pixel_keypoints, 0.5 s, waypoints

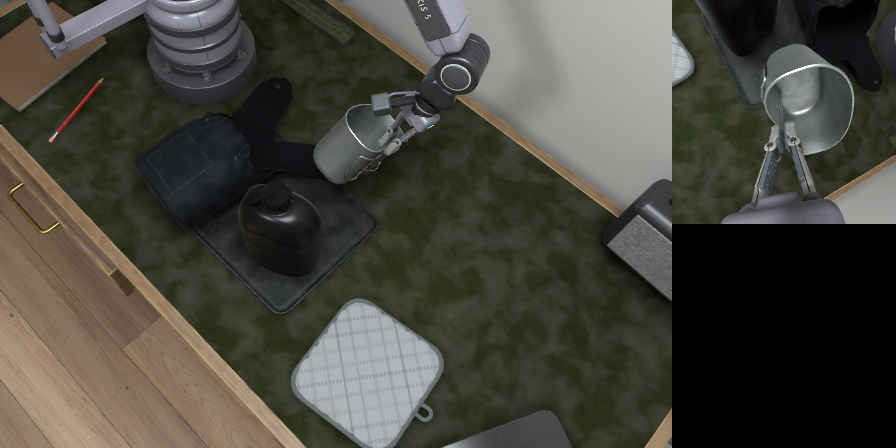R 84 -126 950, -40 40 83, -55 -82 13, 2. Camera 945, 3 -45 -89

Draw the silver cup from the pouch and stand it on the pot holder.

R602372429578450441575434446
